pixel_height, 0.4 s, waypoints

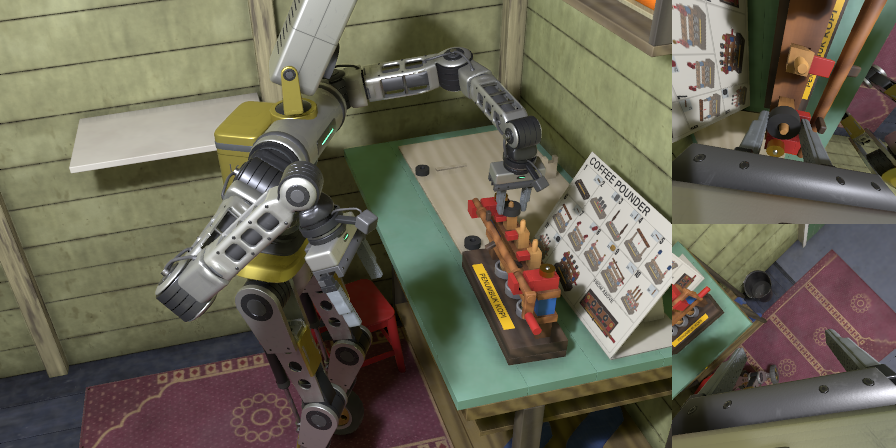R -9 740 879, 40 91 -14, -32 0 -95, 110. L 335 922 1374, -2 99 16, -99 0 -14, 42. Base. Camera 1162, -4 57 82, 100 7 0

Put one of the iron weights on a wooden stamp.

R363293422500500500500 L511206238500500500510 B500500500
